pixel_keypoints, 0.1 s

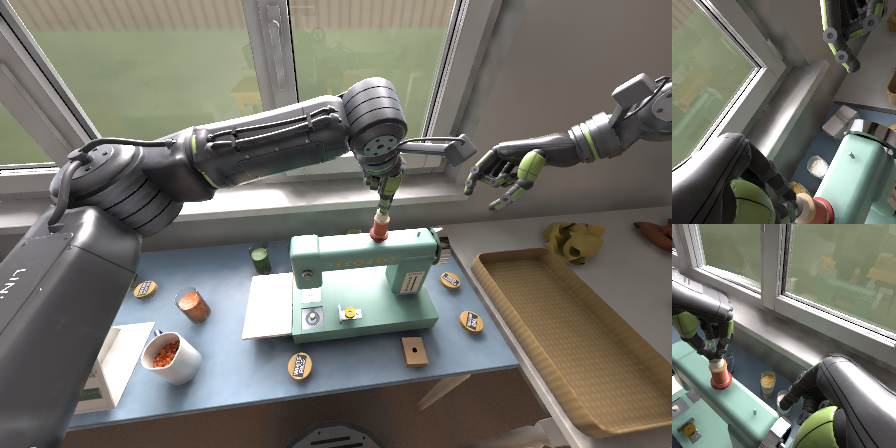R 271 -51 429, -45 79 42, -44 -60 66, 23, tips 15 21 124, 15 74 126, 6 43 74, -10 40 66, -21 39 60. L 97 -36 464, 0 73 68, -40 62 -67, 0, tips 15 -41 124, 17 -52 126, 6 -43 68, -10 -41 60, -21 -40 54. Base. Camera 636, 0 -74 -68

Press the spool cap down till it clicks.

R697365499t500500500i500500500m500500500r500500500l500500500 L557392514545482507549470515t501496499i501505499m500500501r500500500l500501500
